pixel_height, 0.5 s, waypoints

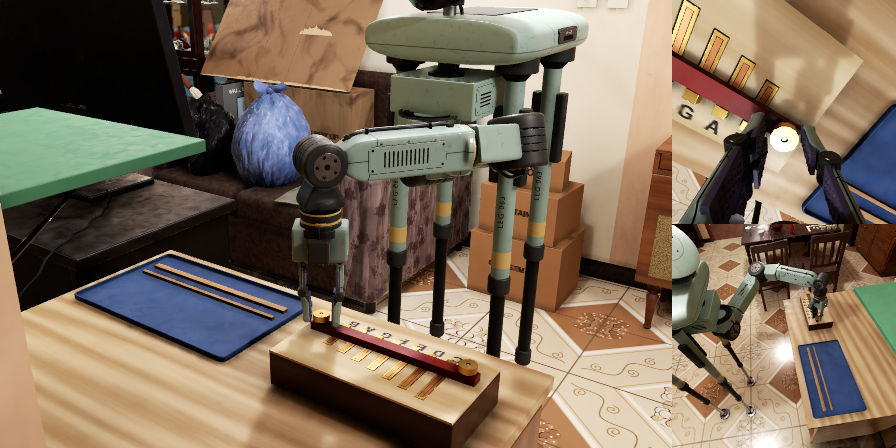R -25 514 969, 0 100 0, -100 0 6, 33. Base. Camera 612, 0 35 93, 100 0 0

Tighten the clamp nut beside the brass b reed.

R321309098500494500467 B500500500
